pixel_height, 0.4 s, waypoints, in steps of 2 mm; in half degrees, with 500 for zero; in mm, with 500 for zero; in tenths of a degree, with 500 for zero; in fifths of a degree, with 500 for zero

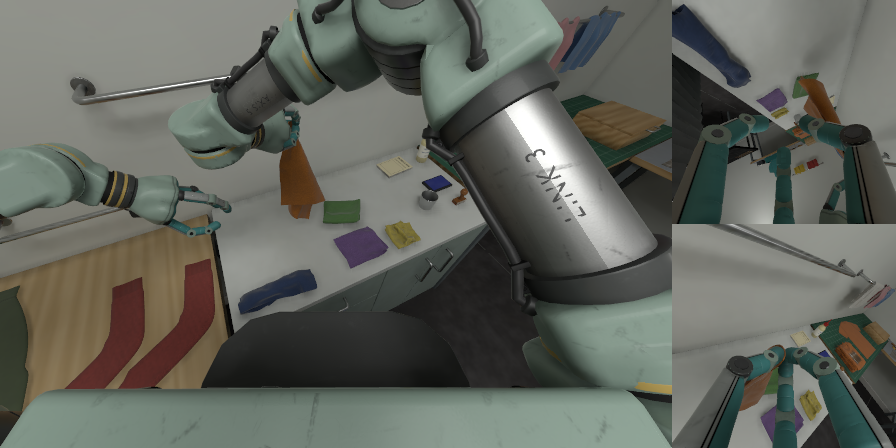R -99 262 491, 31 40 86, 94 2 -34, 0, tips 0 -8 148, 6 4 148, -4 5 148. L -265 381 332, 58 74 35, -50 -2 86, 40, tips 0 28 147, 24 -14 147, -24 -14 146. Base. Head 0 52. Camera 1093, 0 79 62, 100 0 0

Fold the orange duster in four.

R291123416503498496519t500521487i477487482m523484481 L217211356500500500499t500500500i500500500m500500500 B500500500
